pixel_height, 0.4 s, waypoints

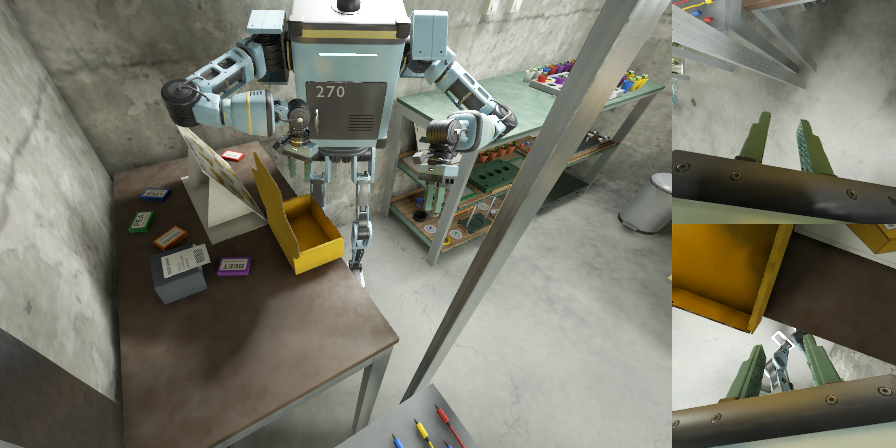R -109 592 850, -3 100 -5, -89 -1 46, 45. L 286 566 666, -7 84 -53, -32 48 81, 32. Base. Camera 719, 1 69 72, 100 -2 0

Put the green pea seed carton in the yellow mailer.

R290169149505505496500 L431206152 B500500500
